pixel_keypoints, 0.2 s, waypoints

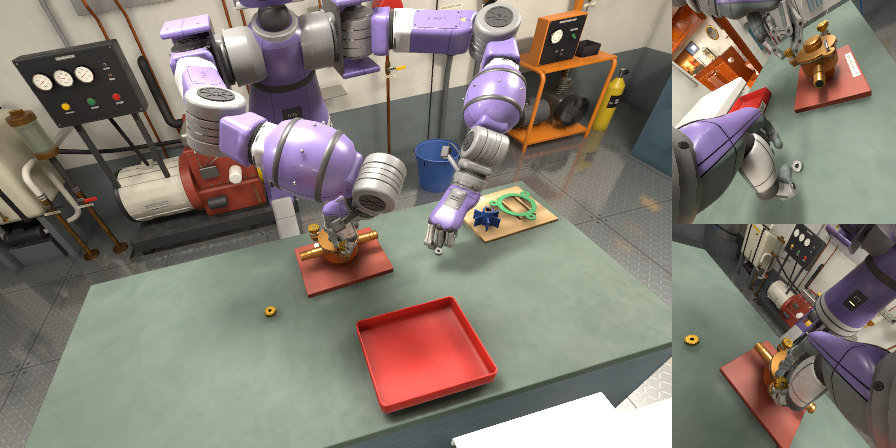R 16 41 699, 12 74 66, -58 -48 66, 16, tips 15 31 124, 24 61 125, 6 62 125, -10 43 56. L 237 40 770, 12 74 66, 69 -54 48, 16, tips 17 -25 106, 17 -69 108, 6 -43 74, -10 -40 66. Base. Camera 607, -12 -74 -66

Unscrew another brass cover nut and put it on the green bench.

R500459501511530511502527490t500520493i499491497m500491497r500500500 L608463500606520498600531502t501500500i501500500m500500500r500500500 B500500500
